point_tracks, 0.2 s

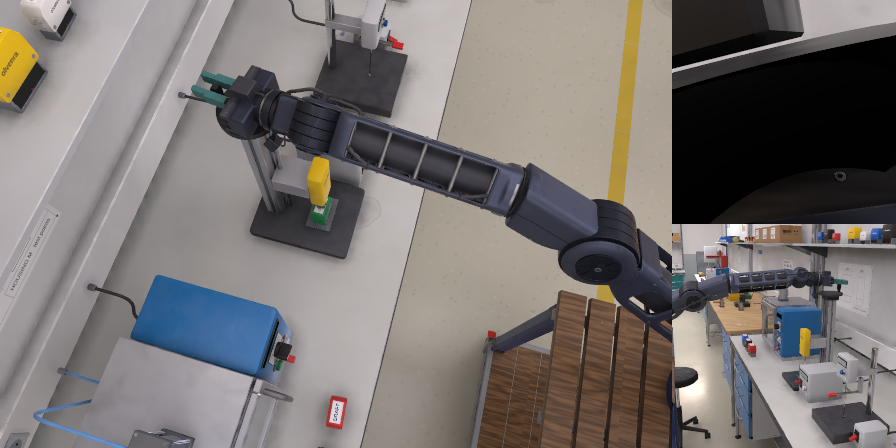R -232 -245 892, -89 -37 26, -44 84 -31, 22. Camera 1241, -2 -36 -93
0: (261.5, 105.1, 0.862)
1: (209.2, 75.0, 0.899)
2: (196.9, 93.1, 0.886)

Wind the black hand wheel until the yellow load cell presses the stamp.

0: (261.5, 105.3, 0.862)
1: (213.2, 69.3, 0.903)
2: (192.7, 99.4, 0.882)
